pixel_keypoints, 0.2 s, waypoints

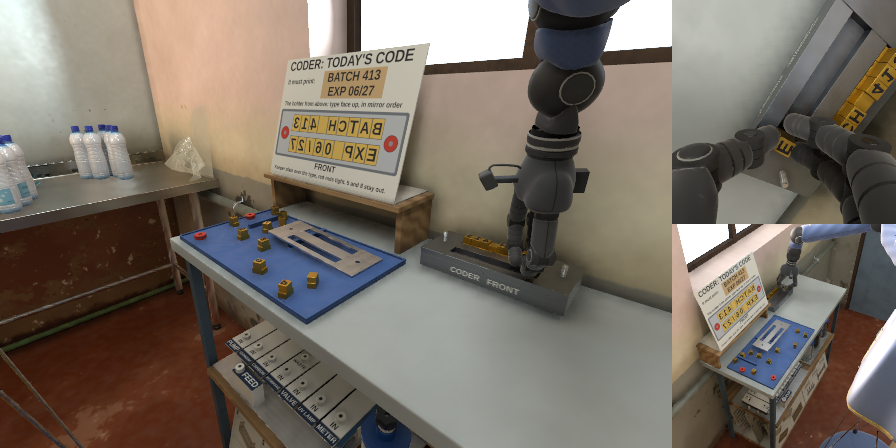R 306 58 536, 11 86 49, 26 -51 82, 6, tips 0 -16 176, 15 9 176, -15 17 178. Base. Camera 320, -2 -93 -36

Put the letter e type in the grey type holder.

R705452515691560509689549501t500507497i500500500m500490497 B500500500
